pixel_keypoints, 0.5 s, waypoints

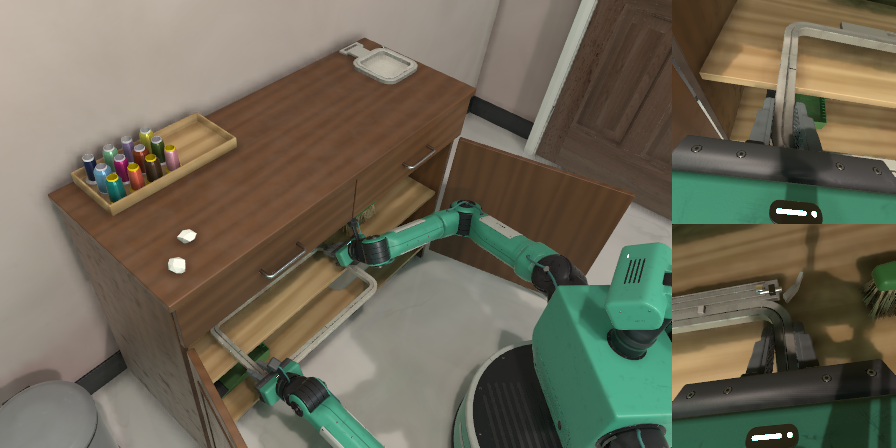R -17 79 1665, -62 2 78, 67 -51 54, 23. L -203 371 1363, -69 -12 72, 67 -49 56, 23. Camera 1652, 6 -70 -71

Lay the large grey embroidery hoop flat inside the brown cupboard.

R504529521478531523482526516 L434720527409696521404703530
